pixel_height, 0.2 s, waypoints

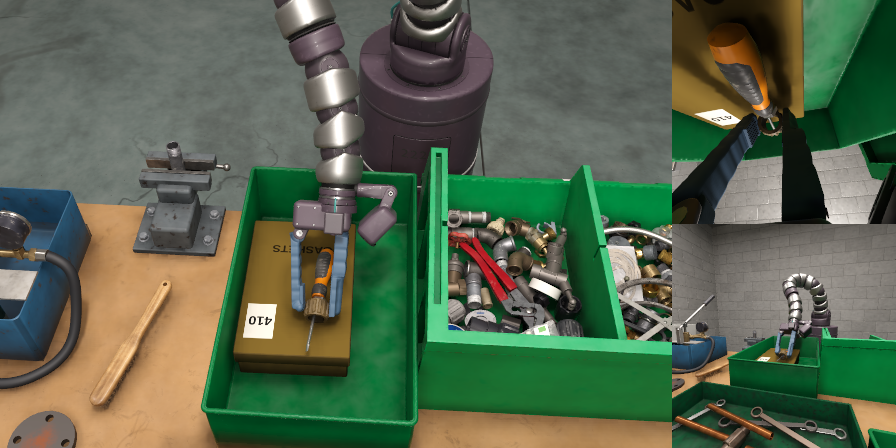R -19 1019 679, -7 72 -69, 99 1 -10, 42. Camera 1127, -1 76 65, 100 1 0

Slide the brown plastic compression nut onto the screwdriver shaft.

R329303106501500500494
